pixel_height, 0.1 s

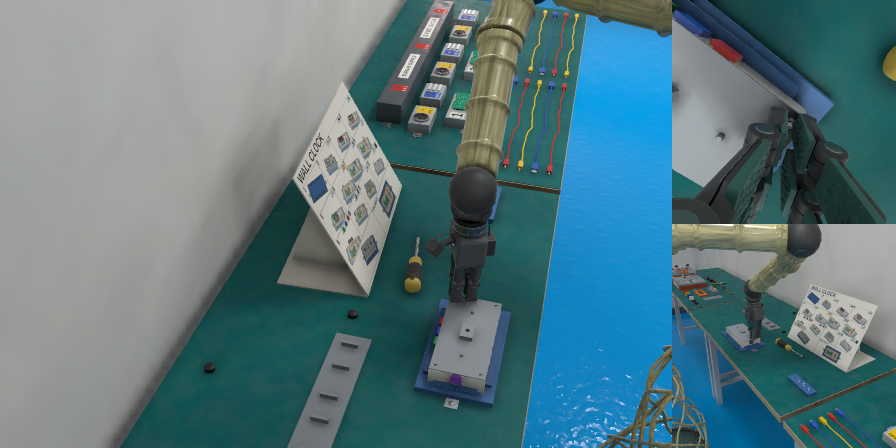R 249 1043 1238, 1 100 0, -7 0 100, 8. Base. Camera 1105, 0 58 81, 100 0 0

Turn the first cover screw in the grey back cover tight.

R463293062499552499492 B500500500
